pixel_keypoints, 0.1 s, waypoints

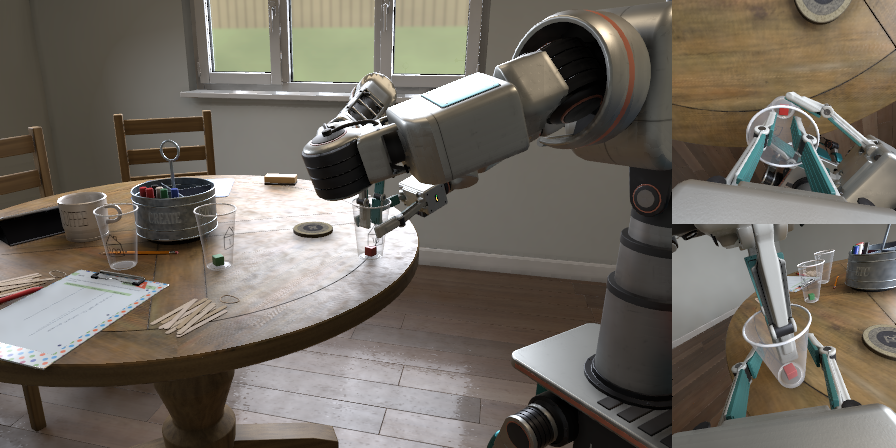R 80 0 1244, -82 48 -33, -50 -28 82, 72. L 78 -14 1239, 1 95 32, 71 -23 66, 26. Camera 481, -1 -95 -32

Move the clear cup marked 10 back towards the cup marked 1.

R576461500545506502525491498 L535364482542443482527449482
